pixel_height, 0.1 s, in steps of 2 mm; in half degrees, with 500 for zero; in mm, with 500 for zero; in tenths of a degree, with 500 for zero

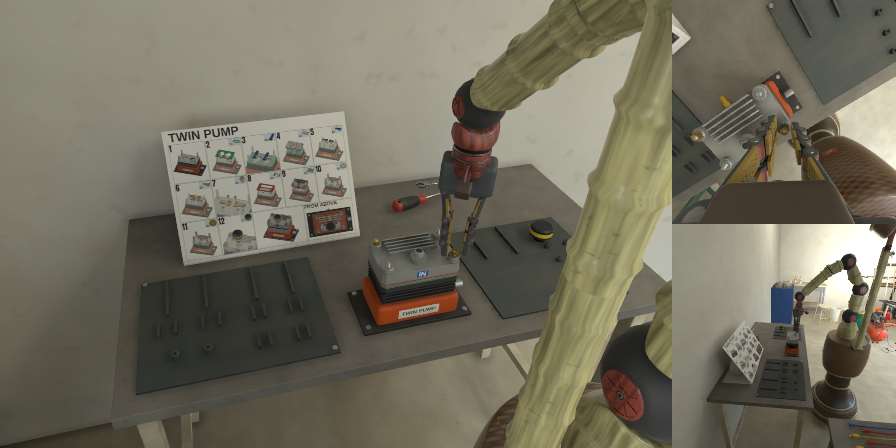R 228 608 782, 0 100 0, 96 0 -28, 22. Base. Camera 1582, 0 59 81, 100 0 0

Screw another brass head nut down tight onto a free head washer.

R453242487500442500500 B500500500
